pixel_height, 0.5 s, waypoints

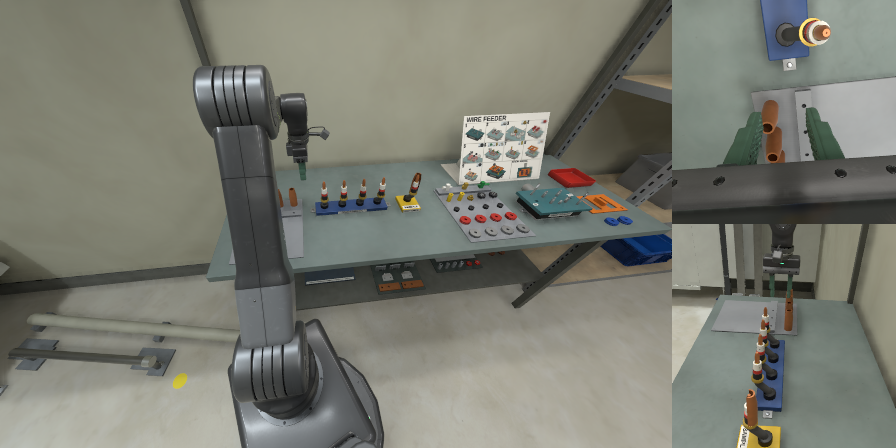R -121 448 719, 0 100 0, 10 0 -99, 42. Base. Camera 620, 0 70 71, 100 0 0

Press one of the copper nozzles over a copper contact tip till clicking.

R292180120499375500500 B500500500
